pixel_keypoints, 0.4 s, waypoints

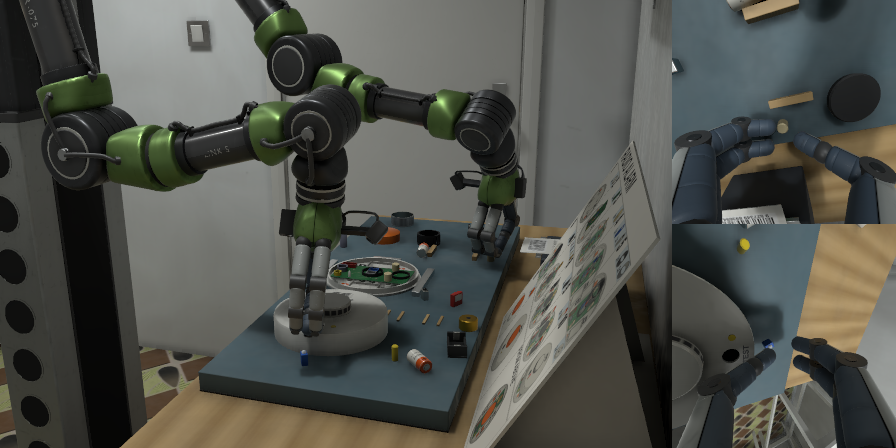R -33 115 851, -10 97 -22, -5 -22 -97, 17, tips 0 -18 146, 12 17 147, -12 17 147. L 263 49 1197, -2 97 26, 62 -19 76, 17, tips 0 18 130, 12 -17 131, -12 -16 131. Base. Camera 431, -3 -96 -28

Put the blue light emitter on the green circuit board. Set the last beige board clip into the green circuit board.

R450508517462654497479638502t500500500i500500500m500500500 L662438500662539502651547499t500500500i500500500m500500500 B500500500
